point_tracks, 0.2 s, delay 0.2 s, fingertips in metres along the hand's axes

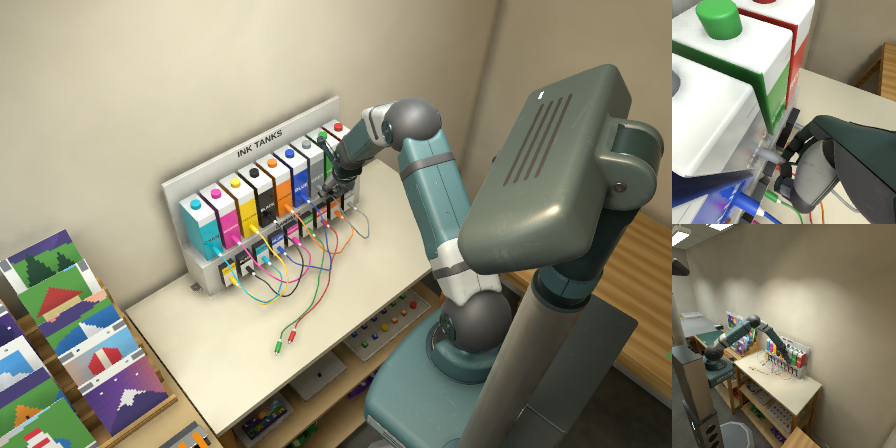R -34 -74 1493, -65 53 55, 63 -4 78, 0, tips 14 39 104, 19 52 108, 7 45 63. Base. Camera 1197, 1 -68 -74
0: (351.7, 170.5, 1.427)
1: (320.2, 195.9, 1.485)
2: (324.9, 195.8, 1.501)
3 thumb: (0.014, 0.039, 0.104)
4 index: (0.019, 0.052, 0.108)
5 middle: (0.007, 0.045, 0.063)
base: (0.000, 0.000, 0.000)

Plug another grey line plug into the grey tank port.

0: (352.1, 170.9, 1.426)
1: (320.7, 196.6, 1.485)
2: (325.5, 196.6, 1.500)
3 thumb: (0.020, 0.052, 0.098)
4 index: (0.023, 0.037, 0.097)
5 middle: (0.006, 0.045, 0.064)
